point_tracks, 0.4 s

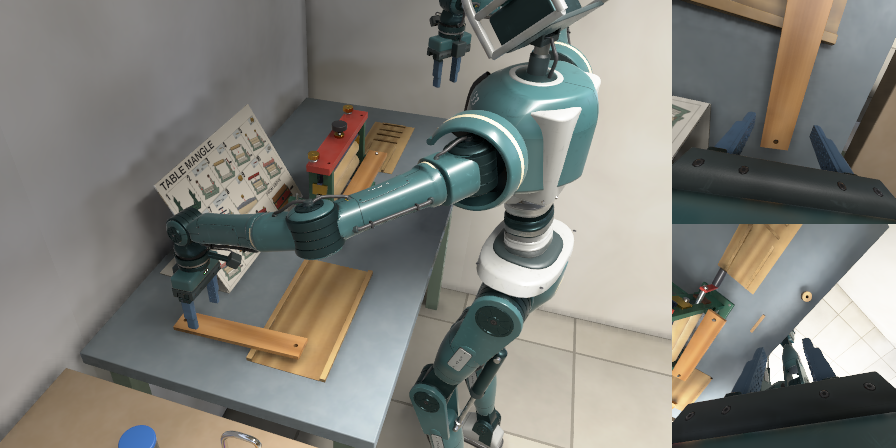R 293 -387 1572, 0 80 60, 82 -34 45, 50. L -280 181 1237, 4 85 53, -33 51 -79, 76. Base. Camera 952, 0 -80 -61
0: (449.6, 34.5, 1.500)
1: (434.5, 81.8, 1.556)
2: (453.8, 75.8, 1.588)
10: (193.3, 262.9, 1.173)
11: (190.6, 323.7, 1.198)
12: (213.9, 295.0, 1.275)
base: (0.000, 0.000, 0.000)

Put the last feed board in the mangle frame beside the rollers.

0: (451.2, 34.3, 1.502)
1: (436.2, 81.7, 1.559)
2: (455.2, 75.5, 1.591)
10: (193.8, 263.9, 1.176)
11: (190.8, 324.4, 1.202)
12: (214.2, 295.8, 1.278)
